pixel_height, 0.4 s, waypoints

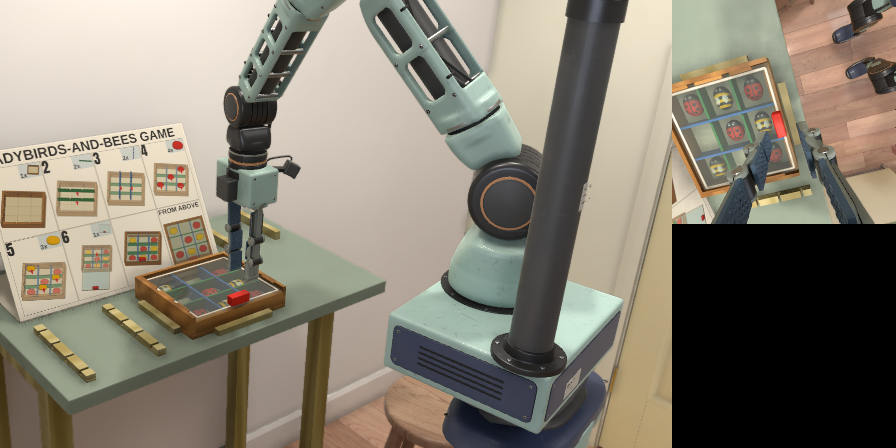R -114 612 1263, -1 100 0, 68 1 -73, 36. Camera 731, 3 38 92, 100 -8 0

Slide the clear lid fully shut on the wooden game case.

R260243172500500500500
